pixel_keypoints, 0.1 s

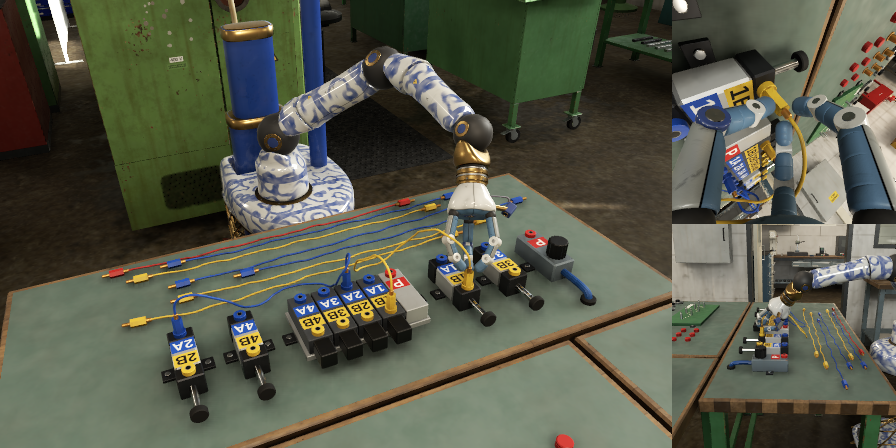R 245 74 1020, -7 98 -18, -12 -18 -98, 19, tips 0 -18 147, 15 9 147, -15 9 146. Base. Camera 701, -3 -85 -53

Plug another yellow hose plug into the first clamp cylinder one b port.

R633460501631557504633553498t500500500i502501499m497503500 B500500500
